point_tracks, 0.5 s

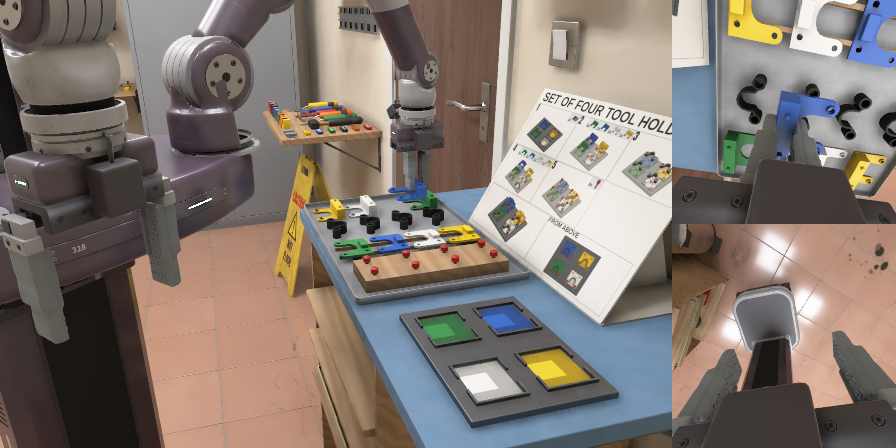R -181 57 462, 4 93 37, -59 32 -74, 94. L 163 -83 1155, 4 93 37, -97 13 -20, 17. Base. Camera 444, -4 -93 -37
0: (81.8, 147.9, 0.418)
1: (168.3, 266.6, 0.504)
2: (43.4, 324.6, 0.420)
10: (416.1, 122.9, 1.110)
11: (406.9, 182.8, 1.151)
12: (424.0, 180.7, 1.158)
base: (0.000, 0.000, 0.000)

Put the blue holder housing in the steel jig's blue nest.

0: (81.6, 148.1, 0.418)
1: (168.2, 266.6, 0.504)
2: (43.3, 324.8, 0.419)
10: (442.8, 136.8, 0.993)
11: (436.3, 202.5, 1.035)
12: (446.6, 201.2, 1.039)
